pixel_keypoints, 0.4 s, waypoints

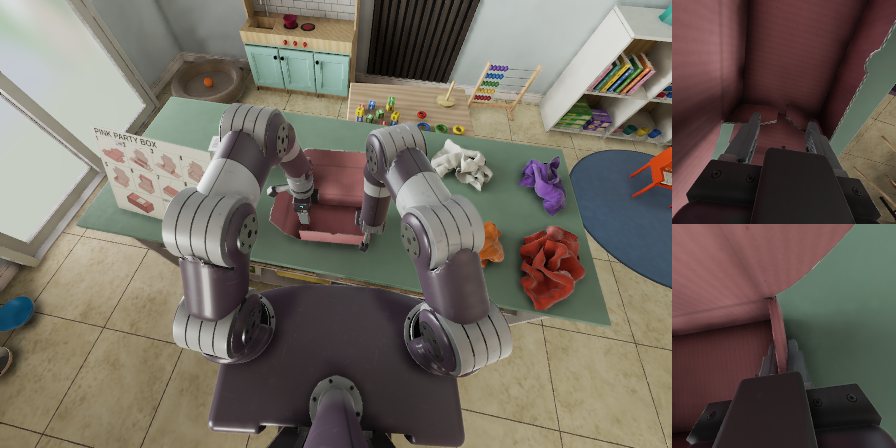R 117 -22 928, 8 -6 99, 99 7 -7, 14. L -101 -43 886, -1 46 89, -6 88 -46, 64. Base. Head 3 62. Camera 841, 0 -47 -88

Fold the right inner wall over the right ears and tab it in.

R534499507529490504535491505 L466452505468500502471464507 B500500500
